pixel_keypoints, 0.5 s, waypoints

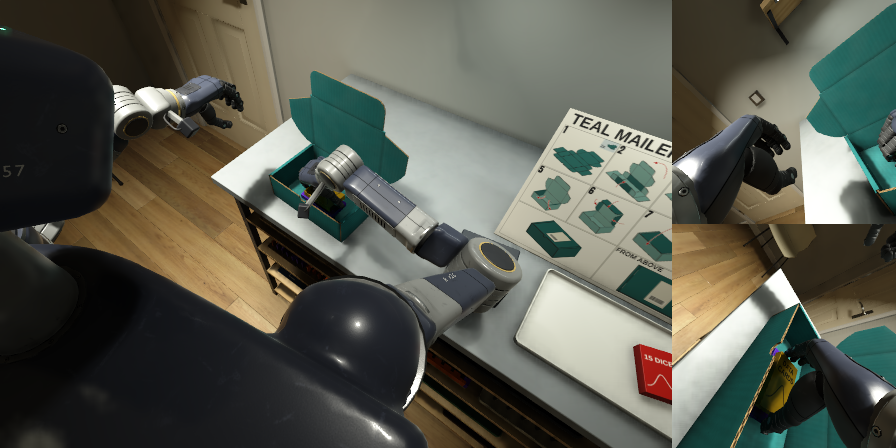R -33 -77 867, 25 35 90, -75 -52 41, 96, tips 15 -10 123, 21 104 125, 4 104 125, -13 105 121, -28 103 103. L -234 -247 771, 30 17 94, -45 89 -2, 28, tips 15 -25 124, 21 -68 126, 4 -68 125, -12 -69 121, -28 -71 109. Base. Camera 1505, -3 -59 -80

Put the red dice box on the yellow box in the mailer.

R470384403t500496499i500504498m500505499r500504499l500504498 L360292500390352500402320500t500500500i500500500m500499500r500500500l500499500 B500500500
